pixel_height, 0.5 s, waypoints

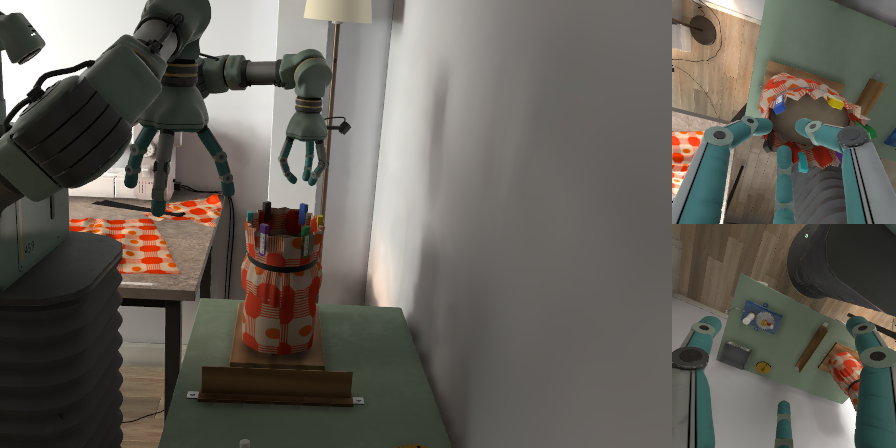R -208 274 978, 0 100 0, 2 0 100, 142, tips 0 -82 147, 71 41 147, -71 41 147. L -42 388 1581, 0 100 0, 77 0 -64, 31, tips 0 23 146, 21 -12 146, -21 -12 146. Base. Camera 751, 2 30 95, 100 -8 0

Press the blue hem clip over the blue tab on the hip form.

R172190477500500500500 L290155417500500500513t500506500i506497501m495497501 B500501500
